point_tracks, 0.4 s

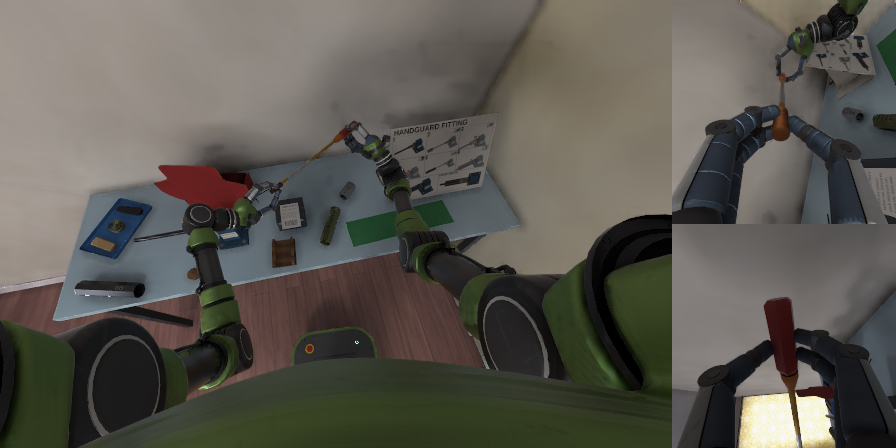R 45 -323 877, -71 -60 35, 3 48 88, 19, tips 0 -18 144, 12 18 146, -12 18 146. L -192 -108 787, 70 -65 29, 35 67 65, 5, tips 0 11 145, 12 -13 146, -12 -9 146. Base. Camera 961, 0 -47 -88
0: (373.9, 148.4, 0.835)
1: (347.8, 126.8, 0.860)
2: (347.6, 135.8, 0.895)
3: (0.000, -0.018, 0.144)
4: (0.012, 0.018, 0.146)
5: (-0.012, 0.018, 0.146)
10: (243.7, 213.2, 0.752)
11: (276.2, 191.8, 0.795)
12: (272.2, 185.9, 0.779)
13: (0.000, 0.011, 0.145)
14: (0.012, -0.013, 0.146)
15: (-0.012, -0.009, 0.146)
base: (0.000, 0.000, 0.000)

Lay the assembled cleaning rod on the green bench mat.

0: (373.9, 148.3, 0.835)
1: (347.8, 128.5, 0.866)
2: (347.6, 134.0, 0.888)
3: (0.000, 0.009, 0.132)
4: (0.012, -0.005, 0.136)
5: (-0.012, -0.008, 0.134)
10: (243.1, 212.7, 0.751)
11: (273.5, 189.2, 0.796)
12: (274.2, 188.0, 0.778)
13: (0.000, -0.006, 0.137)
14: (0.012, 0.001, 0.140)
15: (-0.012, 0.004, 0.140)
